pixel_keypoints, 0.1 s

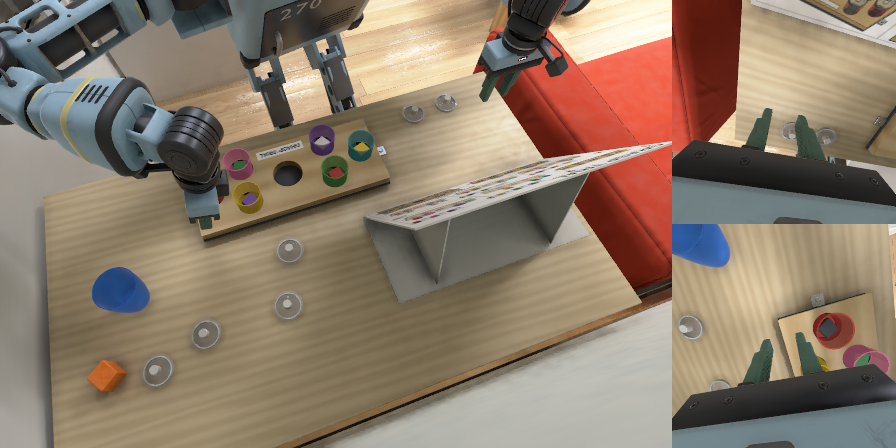R -241 -19 708, -21 45 87, -27 -88 39, 33. L 330 -275 804, 0 41 91, -94 31 -14, 34. Base. Camera 732, -1 -41 -91

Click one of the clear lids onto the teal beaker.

R347471479364541482356504481 L655229552623302545645293545
